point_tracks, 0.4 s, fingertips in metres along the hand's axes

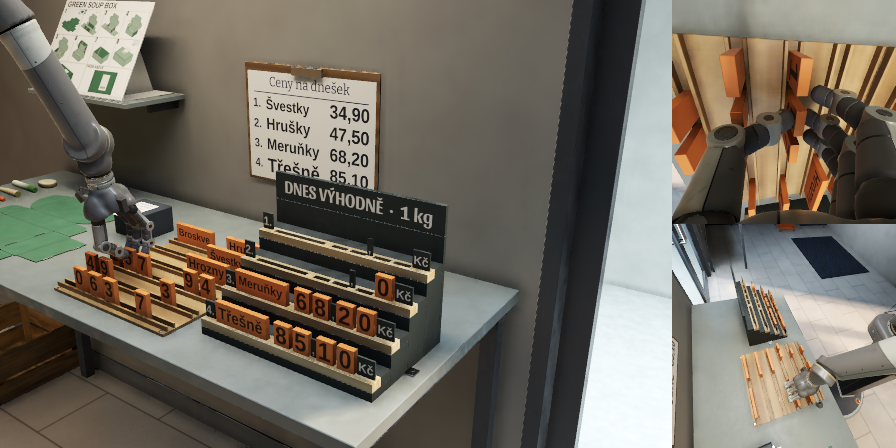R -500 69 1571, 13 89 45, 57 -43 70, 8, tips 0 0 170, 30 39 178, 0 31 179, -30 37 178. Camera 1517, 0 -94 -34
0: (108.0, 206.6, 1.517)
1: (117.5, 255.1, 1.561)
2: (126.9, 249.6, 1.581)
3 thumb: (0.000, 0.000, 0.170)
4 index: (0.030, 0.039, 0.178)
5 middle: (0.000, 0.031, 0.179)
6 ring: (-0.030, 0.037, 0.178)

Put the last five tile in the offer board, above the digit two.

0: (107.2, 181.2, 1.493)
1: (118.3, 230.5, 1.540)
2: (125.1, 226.7, 1.554)
4 index: (0.030, 0.038, 0.178)
5 middle: (0.000, 0.028, 0.178)
